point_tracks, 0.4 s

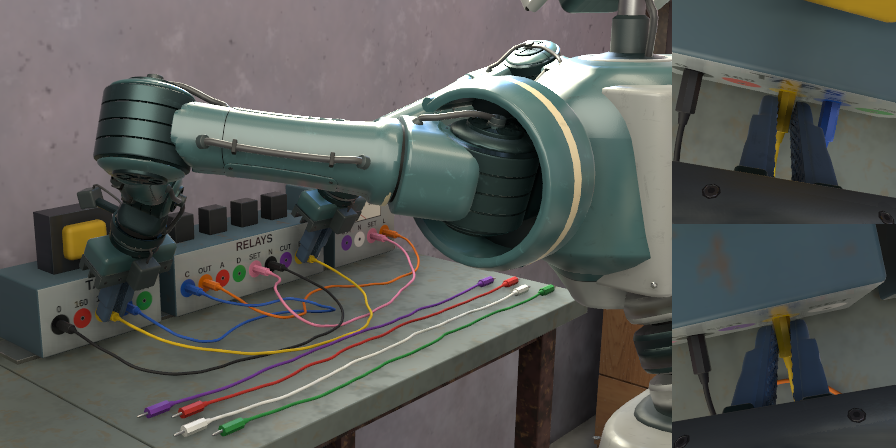R -45 46 1524, -37 76 53, 69 -16 71, 12. L -300 114 1260, -37 76 54, 68 -18 71, 12. Base. Camera 1253, 0 -97 -24
0: (334.6, 193.6, 1.460)
1: (300.4, 253.1, 1.513)
2: (314.2, 249.5, 1.535)
10: (133.0, 240.7, 1.195)
11: (120.5, 305.0, 1.271)
12: (100.4, 310.7, 1.249)
base: (0.000, 0.000, 0.000)

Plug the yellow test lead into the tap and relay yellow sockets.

0: (335.5, 192.7, 1.459)
1: (298.6, 252.8, 1.508)
2: (317.2, 248.0, 1.538)
10: (133.2, 240.6, 1.194)
11: (123.8, 303.7, 1.274)
12: (96.7, 311.3, 1.244)
